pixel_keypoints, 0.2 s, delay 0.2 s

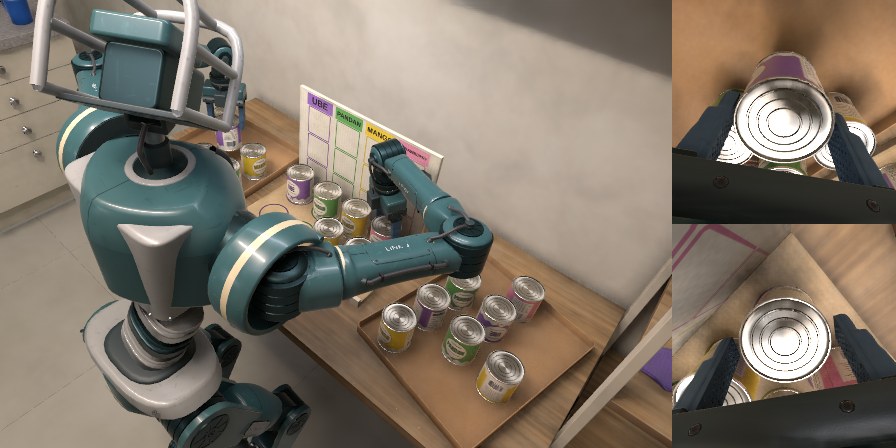R 123 1 1175, 7 69 72, 32 67 -67, 81. L -309 -286 1389, -7 72 69, 99 12 -2, 73. Base. Camera 914, 7 -72 -70

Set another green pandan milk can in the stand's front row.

R567428438556467444573512440 L391281417410342430378346414 B500500500
